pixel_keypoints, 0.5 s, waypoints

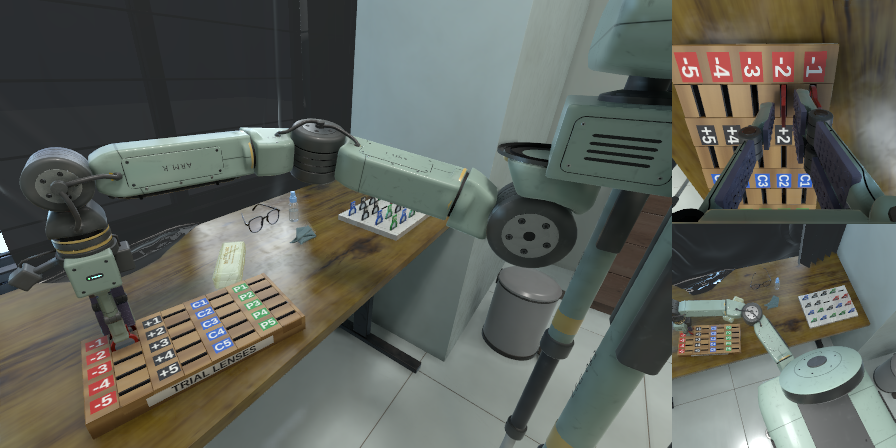R -349 163 501, -2 90 45, -60 -37 71, 18. Base. Camera 451, 2 -90 -44

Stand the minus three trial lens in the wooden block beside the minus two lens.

R269527508 B500500500
